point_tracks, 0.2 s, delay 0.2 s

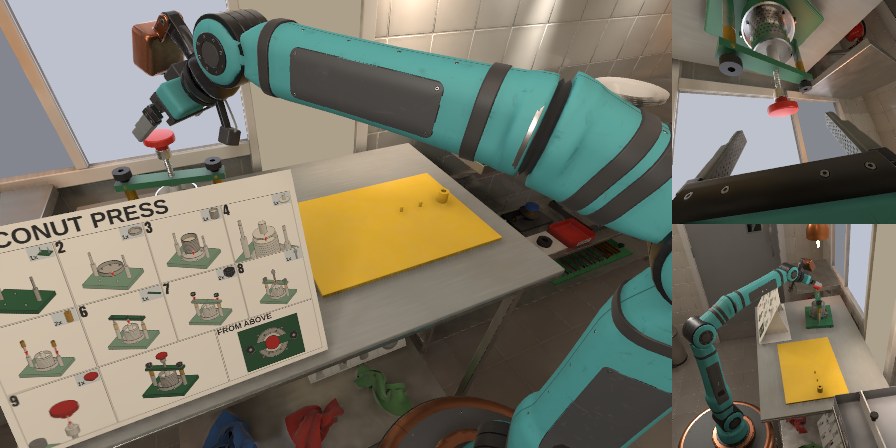R -286 -179 600, -70 21 68, -48 56 -68, 110. Base. Camera 533, 1 -77 -64
0: (200.4, 86.0, 0.518)
1: (198.0, 106.8, 0.644)
2: (137.0, 133.5, 0.556)
base: (0.000, 0.000, 0.000)

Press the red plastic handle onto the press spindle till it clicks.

0: (201.6, 46.7, 0.470)
1: (206.7, 85.5, 0.600)
2: (140.6, 110.7, 0.513)
